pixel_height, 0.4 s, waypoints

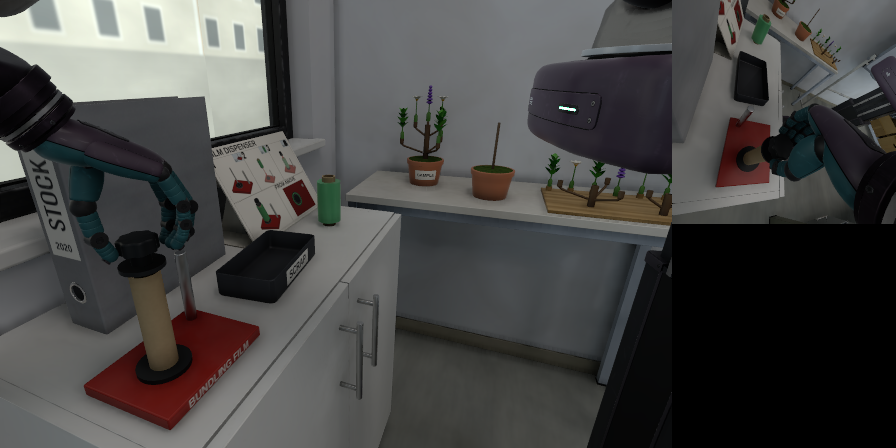R -213 160 367, 0 100 1, 72 -1 70, 44, tips 15 17 124, 21 76 126, 4 76 125, -13 76 122, -28 77 109. Base. Camera 344, 0 36 93, 100 1 0

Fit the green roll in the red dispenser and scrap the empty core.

R139241183500455500478t502524495i500486497m501494498r500493500l500495500 B500500500
